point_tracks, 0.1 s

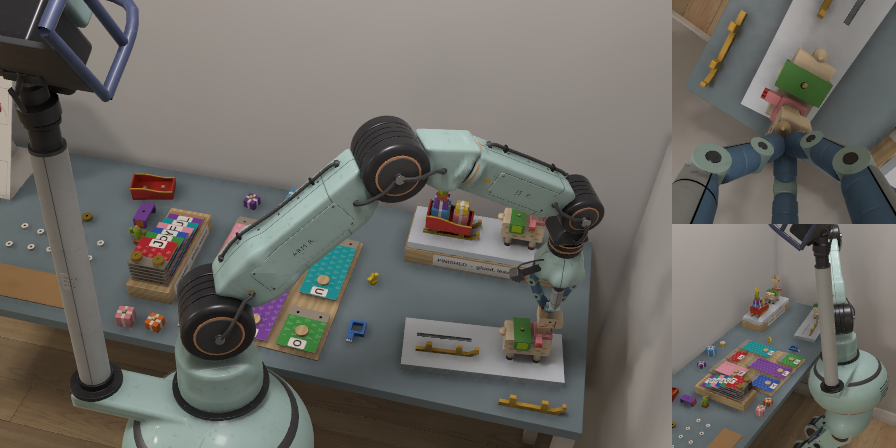R 396 148 1522, 1 72 69, 15 -69 71, 0, tips 0 -8 146, 7 4 147, -6 5 147. Base. Camera 1354, -1 -72 -70
0: (560.3, 257.8, 1.439)
1: (548.5, 306.6, 1.515)
2: (548.1, 298.4, 1.529)
3: (0.000, -0.008, 0.146)
4: (0.007, 0.004, 0.147)
5: (-0.006, 0.005, 0.147)
base: (0.000, 0.000, 0.000)

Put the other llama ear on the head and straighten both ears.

0: (559.0, 260.4, 1.443)
1: (547.4, 308.9, 1.519)
2: (547.0, 300.8, 1.533)
3: (0.000, -0.002, 0.144)
4: (0.000, 0.000, 0.143)
5: (0.001, 0.000, 0.143)
